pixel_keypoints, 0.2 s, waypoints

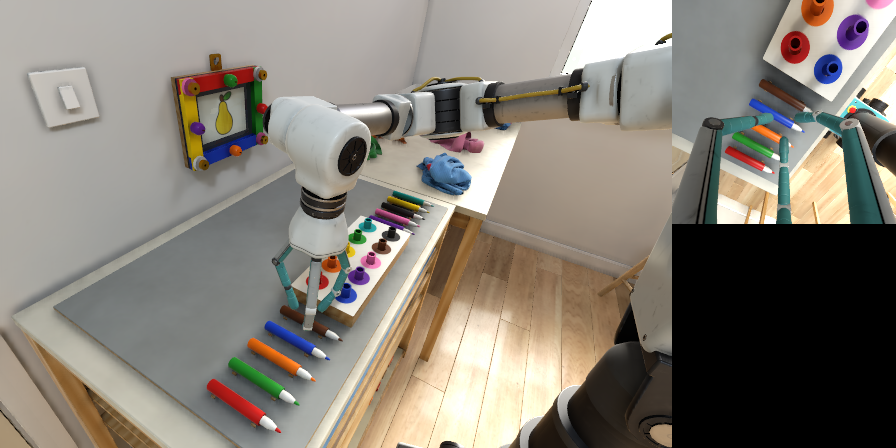R -46 144 575, -14 82 56, 87 37 -33, 38, tips 0 -26 199, 22 13 199, -22 13 199. Base. Camera 529, 9 -83 -56

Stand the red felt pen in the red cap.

R439583421422660421453676438t500500500i500500500m500500500 B500500500
